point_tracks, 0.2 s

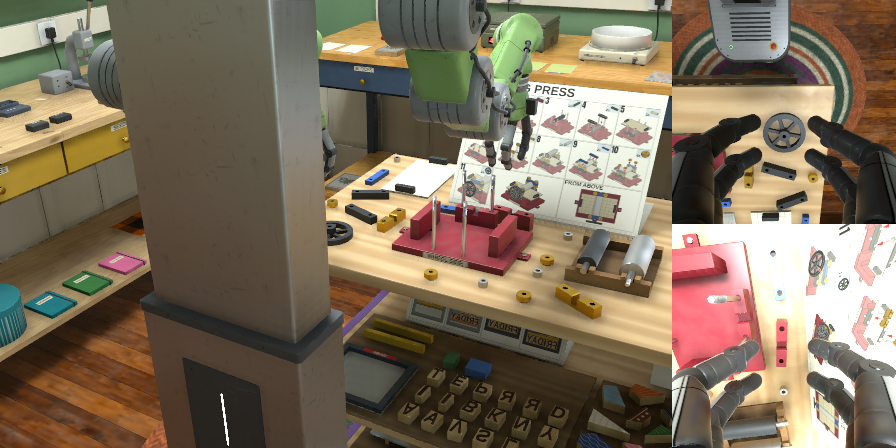R 361 -141 1556, 2 89 46, 59 -39 71, 45, tips 18 -30 146, 18 31 146, -18 31 146, -18 -31 146. L -61 -103 1463, 4 90 43, -83 -21 51, 44, tips 18 30 146, 18 -30 146, -18 -30 146, -18 29 146. Base. Camera 715, -4 -90 -43
0: (510.7, 101.5, 1.501)
1: (499.2, 161.2, 1.533)
2: (512.3, 151.3, 1.579)
3: (0.018, -0.030, 0.146)
4: (0.018, 0.031, 0.146)
5: (-0.018, 0.031, 0.146)
6: (-0.018, -0.031, 0.146)
10: (300.5, 112.7, 1.411)
11: (291.3, 168.3, 1.479)
12: (317.3, 173.8, 1.447)
13: (0.018, 0.030, 0.146)
14: (0.018, -0.030, 0.146)
15: (-0.018, -0.030, 0.146)
16: (-0.018, 0.029, 0.146)
base: (0.000, 0.000, 0.000)

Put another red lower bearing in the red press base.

0: (512.2, 115.3, 1.508)
1: (496.4, 173.5, 1.544)
2: (510.9, 163.8, 1.590)
3: (0.018, -0.031, 0.146)
5: (-0.018, 0.030, 0.146)
10: (300.6, 112.7, 1.411)
11: (291.4, 168.3, 1.479)
12: (317.4, 173.9, 1.447)
16: (-0.018, 0.030, 0.146)
